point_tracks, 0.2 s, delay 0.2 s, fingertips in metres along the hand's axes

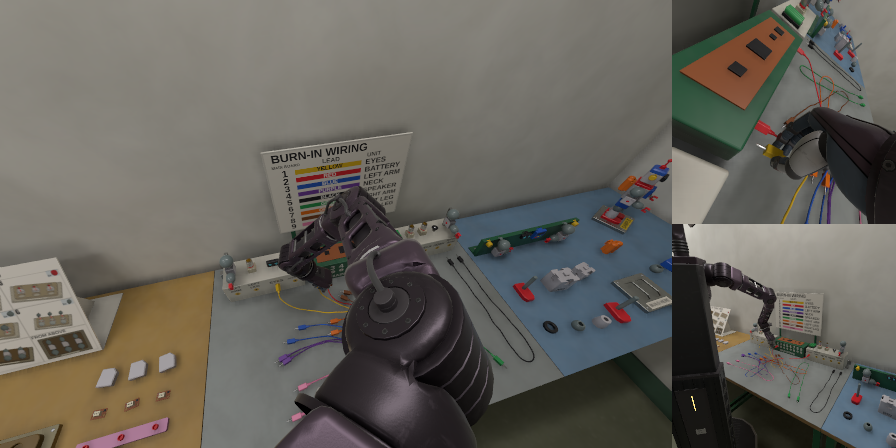R -56 200 820, -17 66 73, 98 4 20, 6, tips 12 29 104, 20 47 105, 5 48 105, -8 36 47, -18 35 43. Base. Head -60 46. Camera 794, 0 -69 -72
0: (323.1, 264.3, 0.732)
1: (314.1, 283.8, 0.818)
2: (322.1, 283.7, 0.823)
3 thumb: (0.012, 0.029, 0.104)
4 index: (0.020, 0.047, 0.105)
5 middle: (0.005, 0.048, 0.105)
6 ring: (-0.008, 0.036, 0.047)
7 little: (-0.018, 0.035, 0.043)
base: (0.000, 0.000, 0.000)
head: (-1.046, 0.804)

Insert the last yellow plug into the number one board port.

0: (322.5, 263.6, 0.748)
1: (314.7, 283.0, 0.834)
2: (320.6, 283.1, 0.838)
3 thumb: (0.016, 0.041, 0.101)
4 index: (0.018, 0.039, 0.102)
5 middle: (0.005, 0.043, 0.102)
6 ring: (-0.008, 0.035, 0.048)
7 little: (-0.018, 0.036, 0.043)
head: (-1.044, 0.805)
